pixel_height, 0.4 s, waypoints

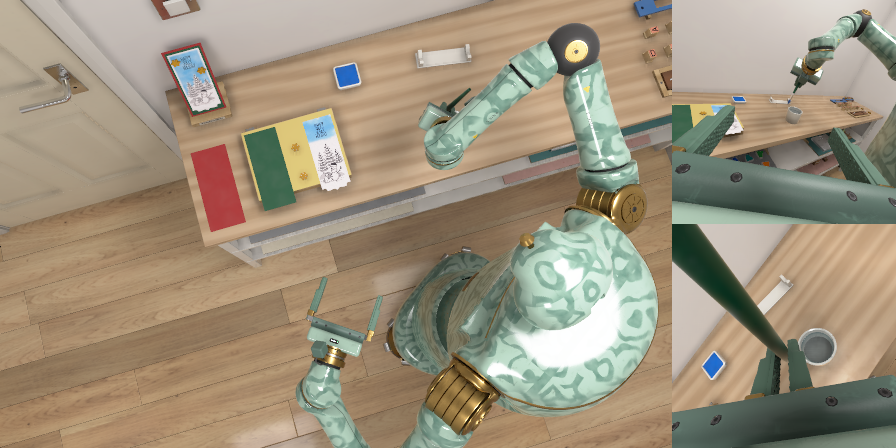R 249 1264 479, 18 73 66, 89 15 -42, 11. L 23 1198 54, 32 7 94, 95 -5 -32, 110. Base. Camera 1471, -1 99 16, 100 1 0

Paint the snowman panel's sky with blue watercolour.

R465109181500500500490 L350291273 B500500500
